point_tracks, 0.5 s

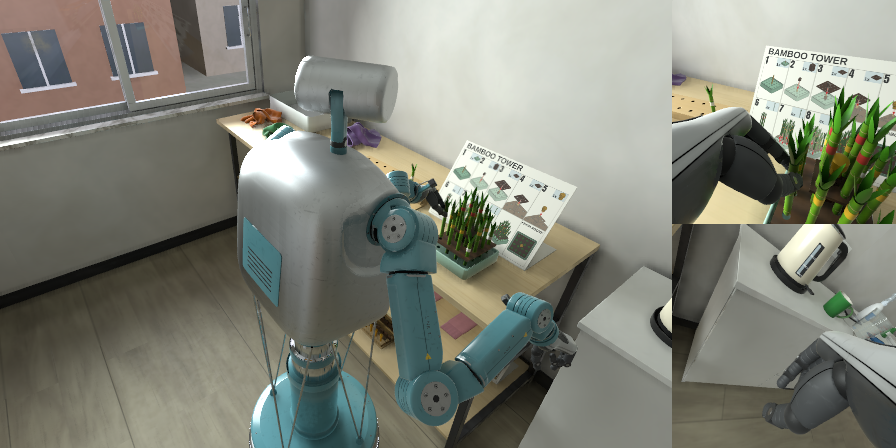R 495 333 977, -2 82 57, 100 0 4, 13, tips 15 27 124, 15 67 125, 7 44 74. L 340 -40 1305, 67 69 28, -24 55 -80, 1, tips 16 -34 124, 16 -56 125, 6 -45 63. Base. Camera 879, 2 -82 -57
0: (562.5, 329.9, 0.909)
1: (538.5, 364.5, 0.976)
2: (552.2, 364.4, 0.977)
3: (0.015, 0.027, 0.124)
4: (0.015, 0.067, 0.125)
5: (0.007, 0.044, 0.074)
10: (419.7, 183.1, 1.271)
11: (443.1, 212.1, 1.296)
12: (443.3, 208.6, 1.313)
13: (0.016, -0.034, 0.124)
14: (0.016, -0.056, 0.125)
15: (0.006, -0.045, 0.063)
base: (0.000, 0.000, 0.000)

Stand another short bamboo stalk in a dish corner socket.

0: (562.5, 329.9, 0.909)
1: (538.4, 364.5, 0.976)
2: (552.2, 364.4, 0.977)
5: (0.006, 0.044, 0.073)
10: (419.0, 185.7, 1.277)
11: (442.4, 214.4, 1.302)
12: (442.6, 211.0, 1.318)
13: (0.017, -0.045, 0.120)
14: (0.018, -0.045, 0.121)
